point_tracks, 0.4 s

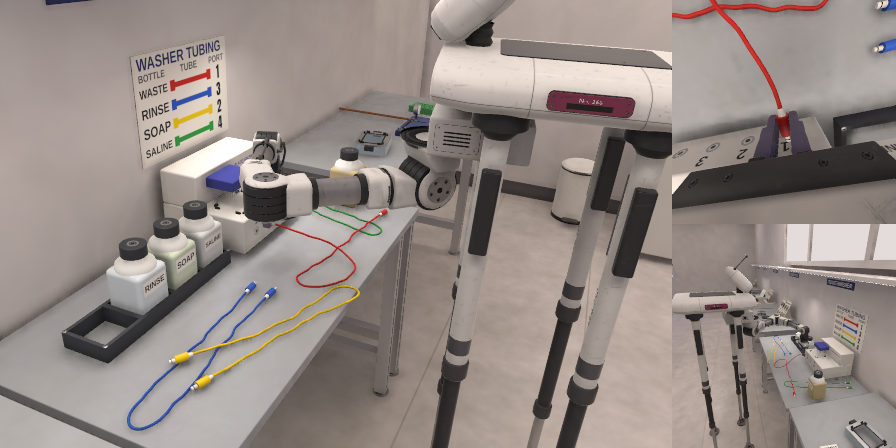R -185 -7 1608, -3 90 44, -40 40 -83, 16. Base. Camera 823, 4 -89 -45
0: (267.2, 180.2, 1.555)
1: (271.2, 218.1, 1.623)
2: (264.9, 223.2, 1.593)
base: (0.000, 0.000, 0.000)

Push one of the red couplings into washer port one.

0: (267.1, 192.0, 1.572)
1: (269.7, 230.1, 1.633)
2: (266.2, 233.0, 1.617)
